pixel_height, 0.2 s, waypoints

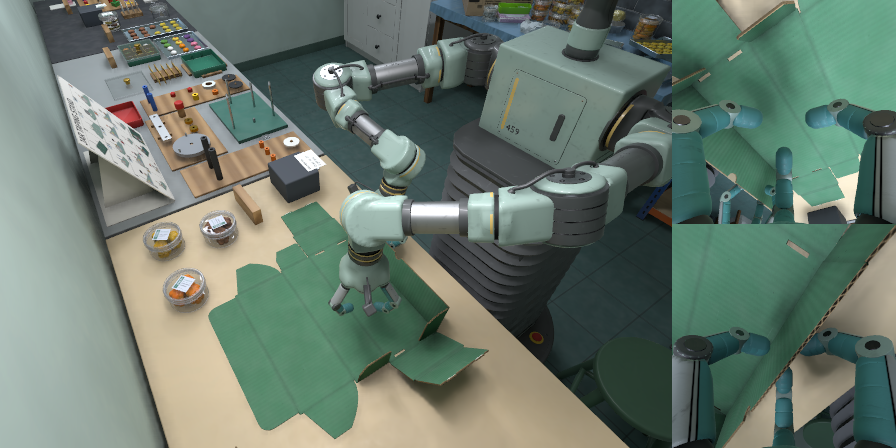R 83 750 667, -20 97 -13, 82 24 52, 30, tips 0 -23 133, 20 11 133, -20 11 133. L 40 685 450, 0 100 0, -85 0 -53, 46, tips 0 31 133, 27 -15 133, -27 -16 133. Base. Camera 805, -1 72 70, 100 2 0

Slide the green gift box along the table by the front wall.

R374241055500500500493t500506500i495497500m504498500 L362301120500500500501t500501500i500501500m500501500
